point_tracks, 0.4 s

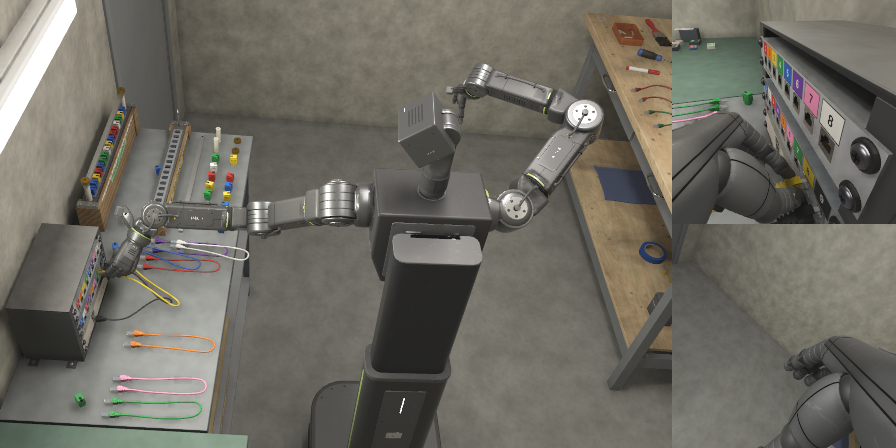R 364 -337 2105, -8 70 71, -2 -71 70, 81, tips 13 -10 103, 18 89 104, 3 90 105, -11 90 102, -24 88 86. L -614 127 1885, -71 52 47, -3 -70 71, 2, tips 12 -29 104, 13 -49 106, 6 -38 53, -8 -36 47, -18 -35 43. Base. Camera 1588, 8 -70 -71
0: (465.9, 75.4, 2.020)
1: (459.8, 119.9, 2.070)
2: (455.0, 99.6, 2.141)
3: (0.013, -0.010, 0.103)
4: (0.018, 0.089, 0.104)
5: (0.003, 0.090, 0.105)
6: (-0.011, 0.090, 0.102)
7: (-0.024, 0.088, 0.086)
10: (130.6, 248.4, 1.828)
11: (105.4, 267.8, 1.893)
12: (103.8, 273.9, 1.877)
13: (0.012, -0.029, 0.104)
14: (0.013, -0.049, 0.106)
15: (0.006, -0.038, 0.053)
16: (-0.008, -0.036, 0.047)
17: (-0.018, -0.035, 0.043)
base: (0.000, 0.000, 0.000)

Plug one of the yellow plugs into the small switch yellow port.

0: (465.7, 75.4, 2.020)
1: (459.6, 119.9, 2.070)
2: (454.8, 99.5, 2.141)
10: (132.2, 247.8, 1.828)
11: (106.8, 267.6, 1.892)
12: (105.4, 273.2, 1.878)
13: (0.017, -0.047, 0.097)
14: (0.016, -0.030, 0.098)
15: (0.006, -0.037, 0.054)
16: (-0.009, -0.036, 0.047)
